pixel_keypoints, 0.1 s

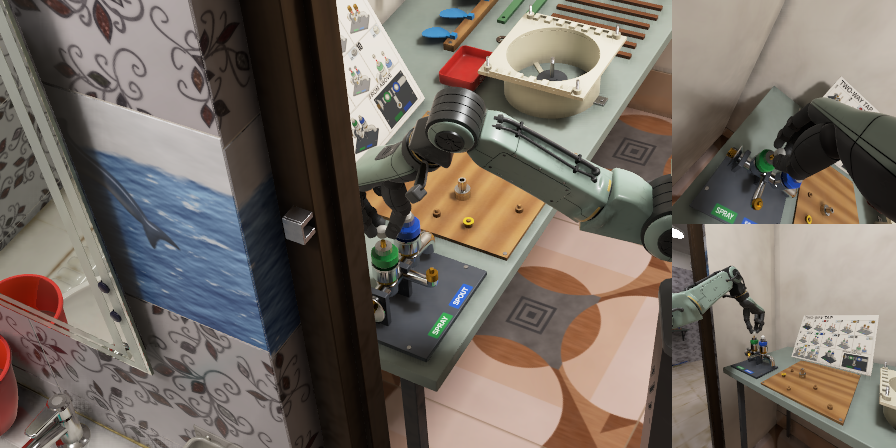R 71 3 1690, 12 72 69, -85 -29 45, 9, tips 20 43 148, 31 71 150, 8 70 150, -13 51 68. Camera 1347, -10 -72 -68

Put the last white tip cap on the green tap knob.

R539416501551509502540502500t501508497i499497499m500496499r500500500
